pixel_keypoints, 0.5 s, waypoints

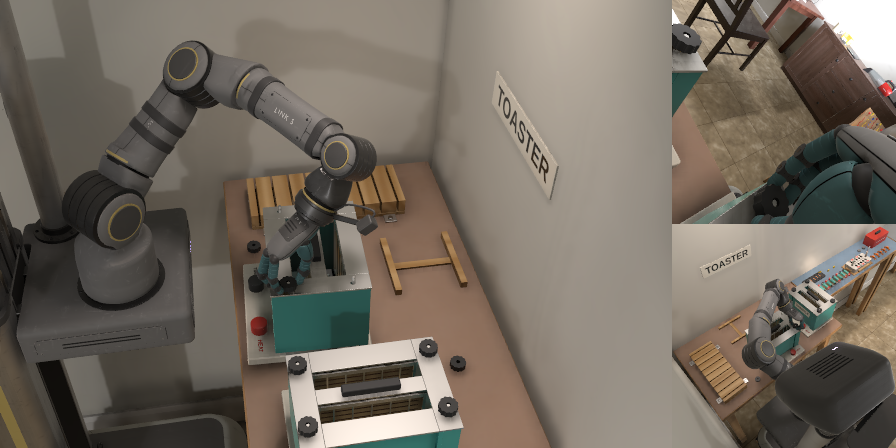R -72 87 1187, -1 76 65, -88 30 -36, 21, tips 14 22 104, 18 57 106, 3 55 105. Base. Camera 1009, 0 -76 -65

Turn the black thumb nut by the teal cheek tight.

R448493498455564509449601488t499494500i499506499m500507500 B500500500
